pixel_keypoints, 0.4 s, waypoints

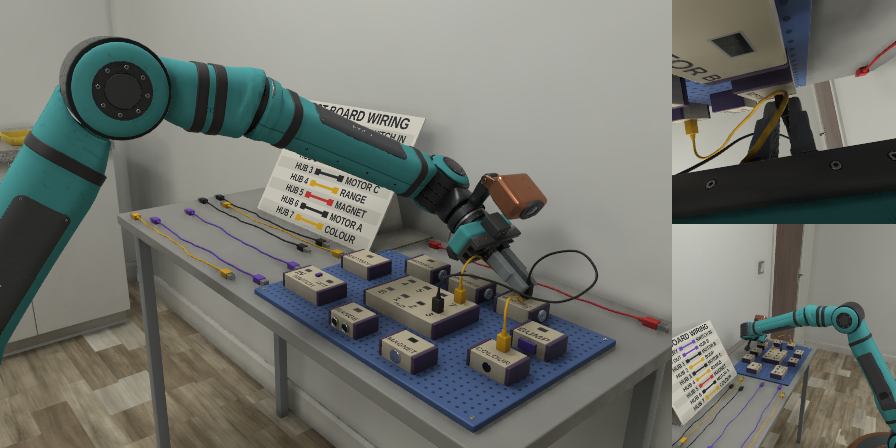R 293 94 939, 52 72 -46, 79 -19 59, 11. Camera 1199, 0 -95 -31

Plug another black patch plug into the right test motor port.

R636505502678590504689584501
